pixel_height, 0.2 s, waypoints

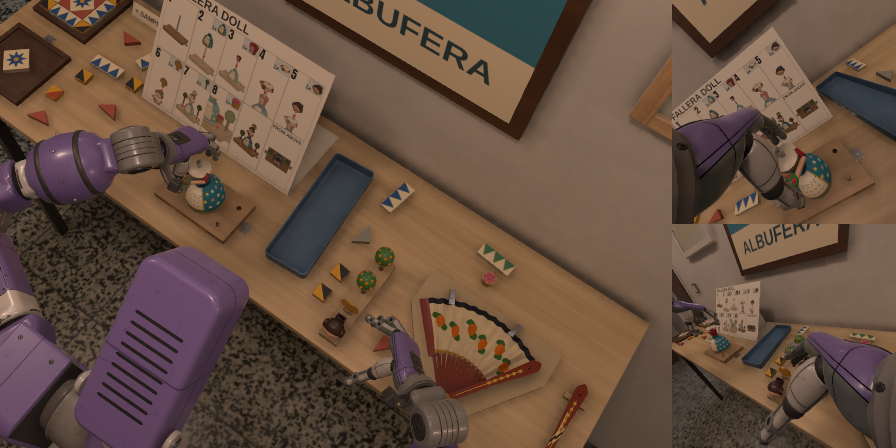R 121 1227 375, -66 71 25, 35 0 94, 96, tips 15 -12 123, 21 106 124, 4 106 125, -13 107 122. L -199 1238 736, 0 100 2, -58 2 -81, 82, tips 15 2 124, 24 -95 125, 7 -95 125, -10 -40 65. Base. Camera 1383, 5 89 45, 100 -6 0

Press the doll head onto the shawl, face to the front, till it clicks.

Rt500500500 L194164167500500500499t500499500i500500500m500500500r500500500 B500500500
